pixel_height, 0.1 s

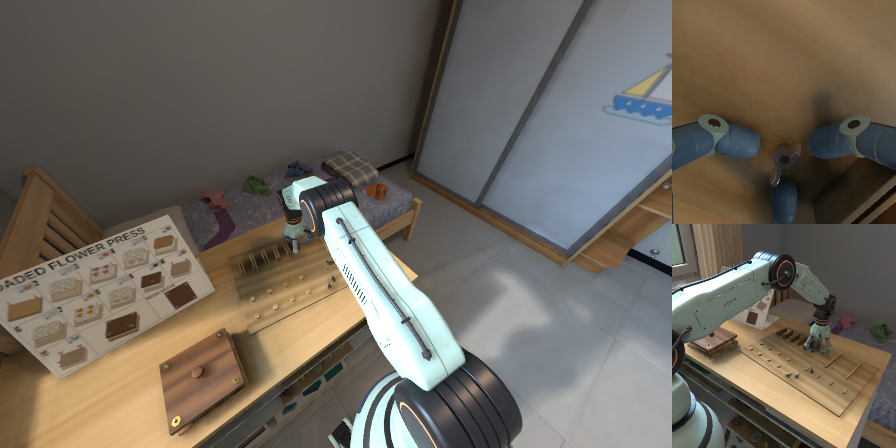R -157 745 634, 0 100 -1, -86 0 -52, 36, tips 0 -26 132, 23 13 132, -23 13 132. Base. Camera 751, 0 70 72, 100 0 0

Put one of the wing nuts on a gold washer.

R298245004500500500492t500504501i496498501m503498501 B500500500
